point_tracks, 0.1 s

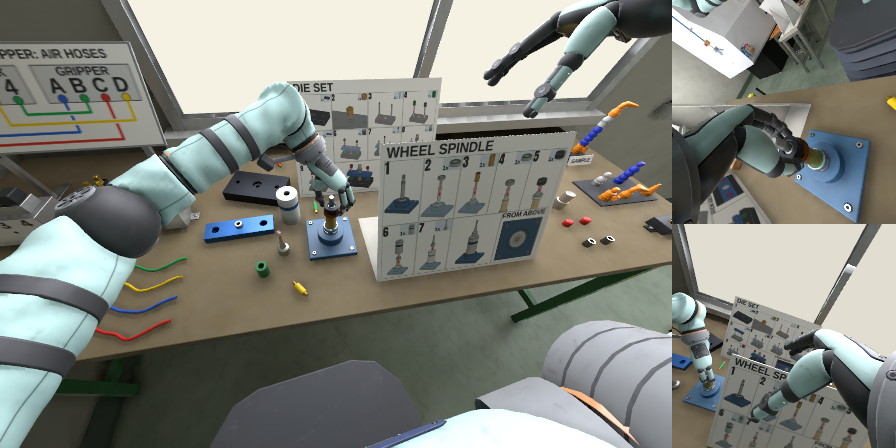R 215 -165 274, -50 54 68, -1 -79 62, 81, tips 13 -10 103, 18 89 104, 3 90 105. L -10 -40 493, -3 62 79, -91 -34 24, 31, tips 13 -18 104, 20 -61 105, 6 -61 105. Base. Head -15 44. Camera 491, 4 -61 -79
0: (655.2, -43.7, 0.192)
1: (533.3, 107.5, 0.243)
2: (492.5, 72.8, 0.305)
3: (0.013, -0.010, 0.103)
4: (0.018, 0.089, 0.104)
5: (0.003, 0.090, 0.105)
10: (331.4, 159.2, 0.399)
11: (320.3, 201.3, 0.499)
12: (341.2, 208.9, 0.487)
13: (0.013, -0.018, 0.104)
14: (0.020, -0.061, 0.105)
15: (0.006, -0.061, 0.105)
base: (0.000, 0.000, 0.000)
head: (-0.268, 0.764)

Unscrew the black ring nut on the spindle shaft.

0: (655.6, -44.1, 0.192)
1: (533.3, 107.5, 0.242)
2: (492.5, 72.7, 0.304)
10: (332.1, 159.1, 0.398)
11: (321.3, 201.8, 0.498)
12: (340.2, 208.4, 0.487)
13: (0.013, -0.017, 0.104)
14: (0.020, -0.056, 0.105)
15: (0.006, -0.057, 0.105)
head: (-0.267, 0.763)
